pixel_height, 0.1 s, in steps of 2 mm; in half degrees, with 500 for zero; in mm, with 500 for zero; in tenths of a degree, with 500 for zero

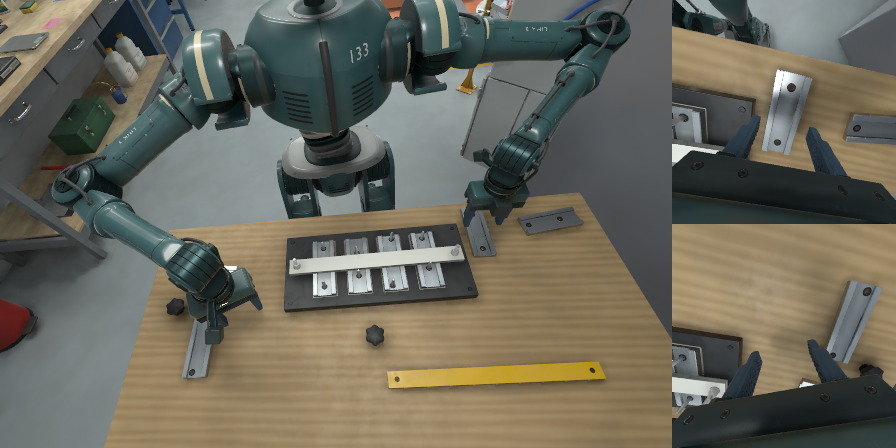R -257 625 218, 0 100 0, -90 0 -43, 64. L 289 647 430, 0 100 0, 100 0 1, 64. Base. Camera 1601, -8 82 56, 100 9 0

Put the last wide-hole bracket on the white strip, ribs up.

R215323486500525500500 L482219477 B500500500
